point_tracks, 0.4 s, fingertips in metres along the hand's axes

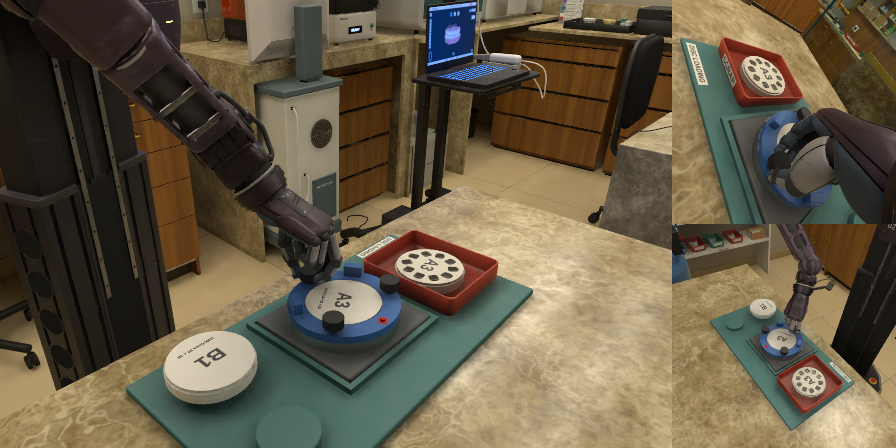R -35 61 687, -1 89 45, 99 7 -12, 16, tips 12 26 104, 18 54 105, 3 53 104, -8 34 50, -18 33 45. Base. Camera 427, 0 -89 -45
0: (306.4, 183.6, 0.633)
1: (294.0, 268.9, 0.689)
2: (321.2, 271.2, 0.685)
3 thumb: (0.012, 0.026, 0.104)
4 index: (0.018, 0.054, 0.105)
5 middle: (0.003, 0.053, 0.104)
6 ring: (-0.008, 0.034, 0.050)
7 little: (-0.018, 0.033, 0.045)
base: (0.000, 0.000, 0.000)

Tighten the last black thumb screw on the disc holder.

0: (307.8, 184.7, 0.630)
1: (302.1, 268.8, 0.690)
2: (315.6, 273.5, 0.680)
3 thumb: (0.015, 0.051, 0.094)
4 index: (0.018, 0.041, 0.101)
5 middle: (0.004, 0.044, 0.101)
6 ring: (-0.008, 0.035, 0.048)
7 little: (-0.018, 0.034, 0.044)
